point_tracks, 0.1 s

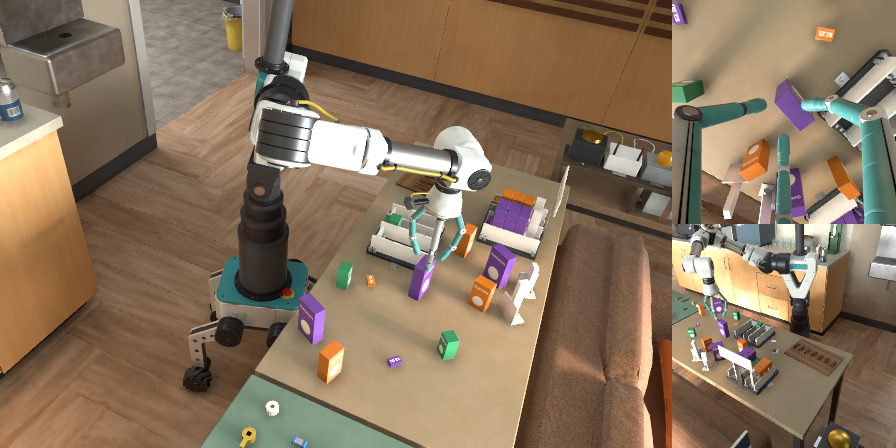R 214 78 1289, -9 77 64, 24 -60 76, 48, tips 0 -30 199, 26 15 200, -26 15 199. Base. Camera 1781, 8 -77 -63
0: (438.8, 216.4, 1.212)
1: (426.3, 266.5, 1.263)
2: (429.5, 247.4, 1.314)
3: (0.000, -0.030, 0.199)
4: (0.026, 0.015, 0.200)
5: (-0.026, 0.015, 0.199)
base: (0.000, 0.000, 0.000)

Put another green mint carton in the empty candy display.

0: (452.8, 243.1, 1.148)
1: (431.5, 291.6, 1.203)
2: (449.6, 276.9, 1.244)
4: (0.027, 0.015, 0.199)
